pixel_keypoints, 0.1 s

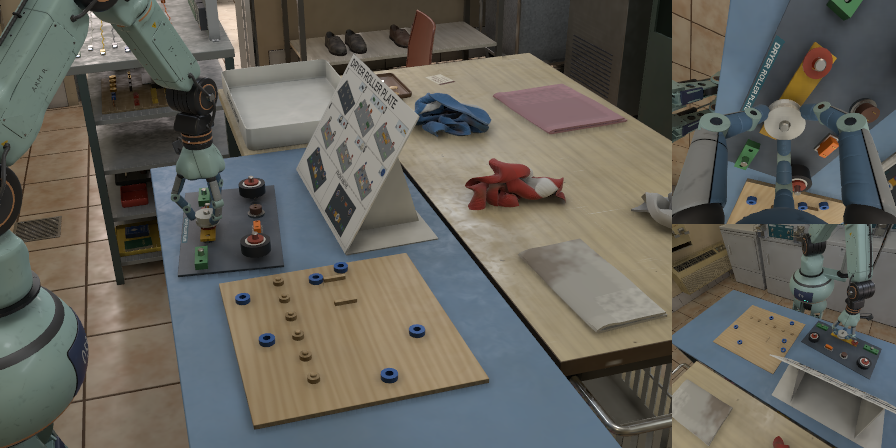R -263 -23 1719, 3 88 47, 99 -9 10, 41, tips 0 -27 146, 25 14 146, -25 14 146. Base. Camera 1685, -4 -88 -47

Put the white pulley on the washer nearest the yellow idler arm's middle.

R364404501359486502382484501t500513495i482490492m517490492 B500500500
